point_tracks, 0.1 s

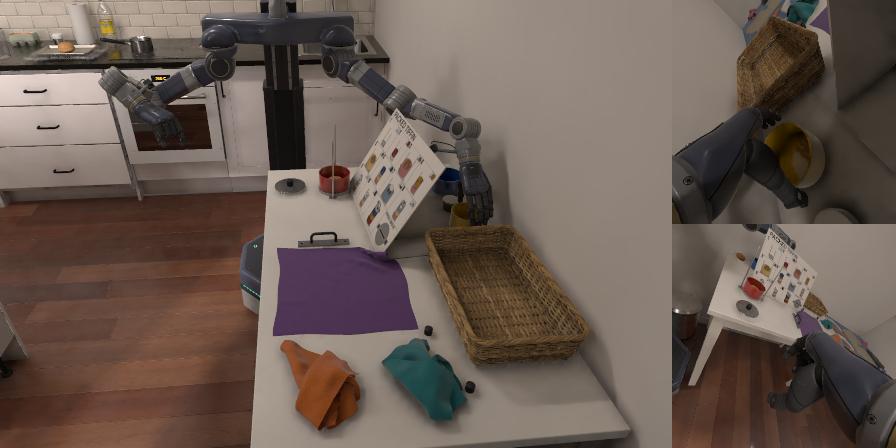R -513 -254 1448, 19 85 49, 92 2 -40, 38, tips 15 10 124, 15 84 126, 6 44 74, -10 40 66, -21 39 59. L 379 -35 1331, 8 84 54, -8 -54 84, 96, tips 15 20 119, 21 -114 120, 4 -114 121, -12 -115 117, -28 -112 97. Base. Camera 1604, 0 -83 -55
0: (156.9, 104.5, 1.389)
1: (164.3, 142.3, 1.459)
2: (178.8, 141.4, 1.436)
3: (0.015, 0.010, 0.124)
4: (0.015, 0.084, 0.126)
5: (0.006, 0.044, 0.074)
6: (-0.010, 0.040, 0.066)
7: (-0.021, 0.039, 0.059)
10: (469.6, 173.8, 1.266)
11: (460.1, 201.0, 1.380)
12: (473.0, 221.8, 1.283)
13: (0.015, 0.020, 0.119)
14: (0.021, -0.114, 0.120)
15: (0.004, -0.114, 0.121)
16: (-0.012, -0.115, 0.117)
17: (-0.028, -0.112, 0.097)
base: (0.000, 0.000, 0.000)

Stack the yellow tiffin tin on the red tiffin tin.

0: (156.9, 104.5, 1.389)
1: (164.3, 142.3, 1.459)
2: (178.7, 141.4, 1.436)
4: (0.015, 0.084, 0.125)
5: (0.006, 0.044, 0.073)
6: (-0.010, 0.040, 0.065)
10: (469.1, 175.4, 1.269)
11: (459.6, 202.4, 1.383)
12: (472.5, 223.2, 1.286)
13: (0.015, 0.020, 0.118)
